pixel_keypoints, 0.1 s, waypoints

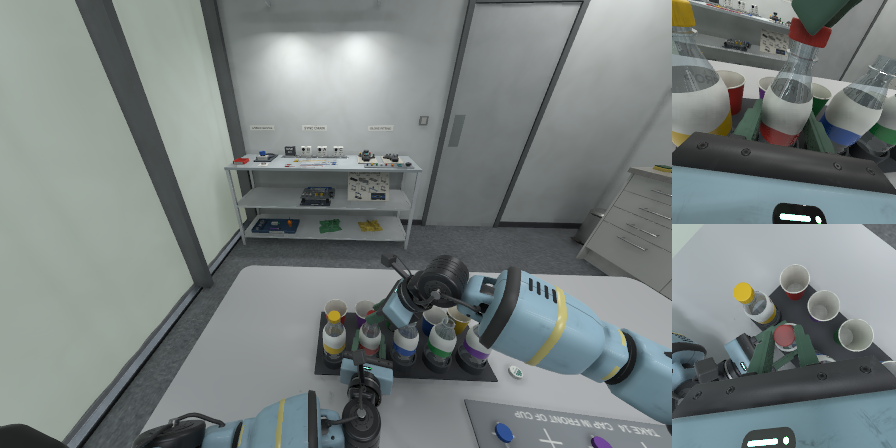R 94 215 537, -46 56 69, 58 -40 71, 29. L 89 302 592, 21 -32 92, 98 12 -19, 53. Base. Camera 646, 0 -87 -49

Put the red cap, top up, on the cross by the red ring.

R573590552537636511536626480 L528734503545673503521664501 B500500500
